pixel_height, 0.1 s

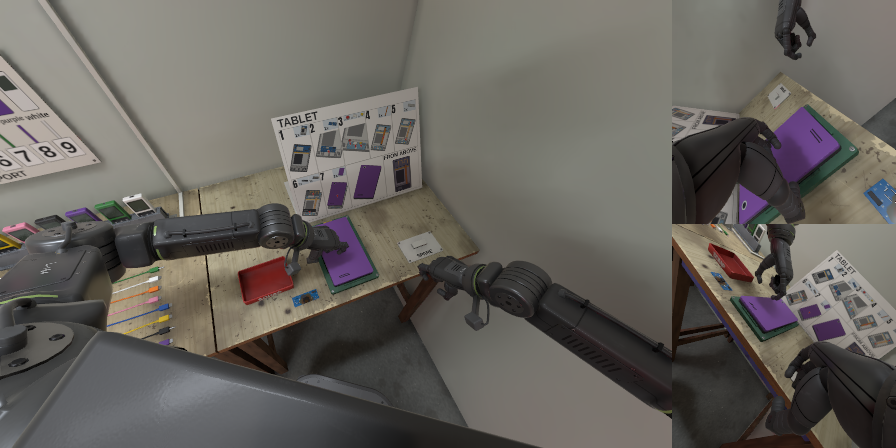R 222 577 235, -3 100 4, -62 -5 78, 16, tips 14 19 90, 14 60 92, 6 36 63, -9 33 55, -18 33 50. L -21 588 314, 1 100 1, -93 2 -37, 31, tips 13 -10 92, 13 -70 94, 5 -36 63, -8 -34 56, -18 -33 50. Base. Head 13 54. Camera 640, 0 81 58, 100 0 0

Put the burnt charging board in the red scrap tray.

R431285063500500500501t500500500i500499500m500500499r500500500l500500499 L310278040501499499487t502491498i501510498m500500500r500500500l500500500 B500500500
